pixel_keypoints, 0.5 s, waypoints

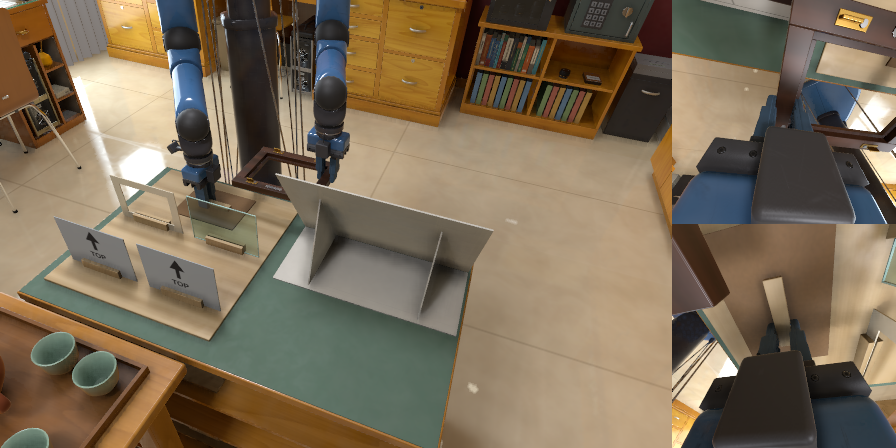R -342 -63 1175, -5 75 66, -35 61 -71, 19. L -23 -127 1145, -5 75 66, -94 -26 23, 24. Base. Camera 772, 5 -75 -66

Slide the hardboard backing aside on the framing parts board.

R349394501359448495355454507 L471371505466430502474433507 B500500500
